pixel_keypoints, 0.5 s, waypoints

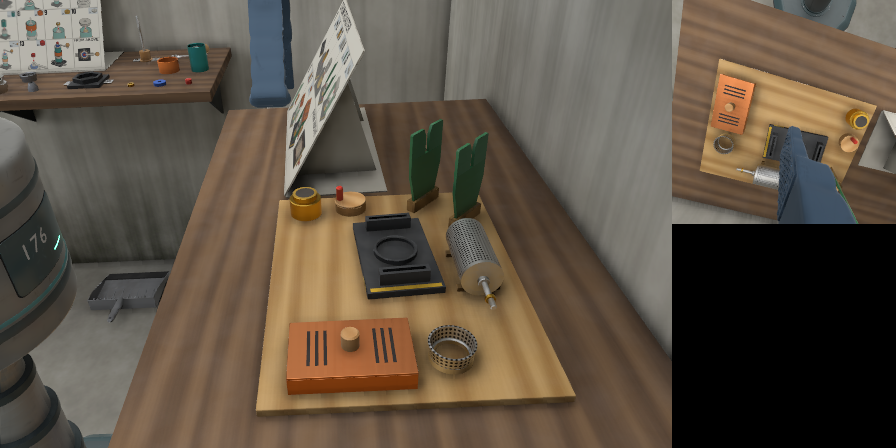R -63 -159 607, 3 84 55, -2 -55 84, 90. Base. Camera 1362, -4 -83 -55

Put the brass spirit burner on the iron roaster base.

R427121497434308498442259498 B514501505
